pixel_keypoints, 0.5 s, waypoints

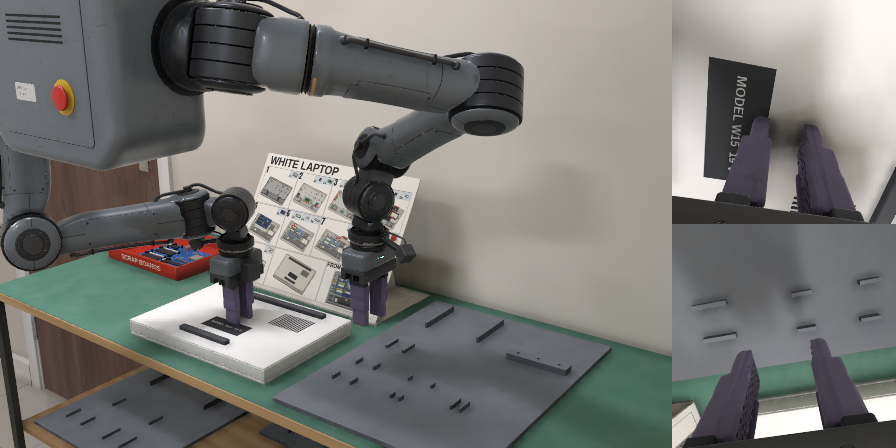R 58 155 1431, 2 96 29, -62 24 -75, 40. L -184 171 1569, 2 95 30, 61 -24 75, 23. Base. Camera 671, -2 -95 -30

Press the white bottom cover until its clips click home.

R533533500543622500523639500 L399529498417609506386628487 B500500500
